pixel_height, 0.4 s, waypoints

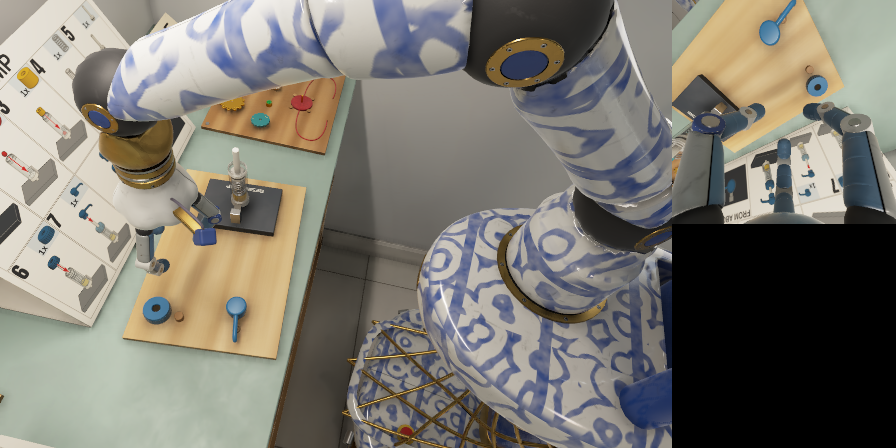R -157 533 317, 0 100 1, -95 0 -31, 50, tips 0 -33 147, 29 17 147, -28 17 147. Base. Camera 653, 10 82 56, 99 -12 0

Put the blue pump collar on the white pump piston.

R151291069500440500500t500500500i500500500m500500500
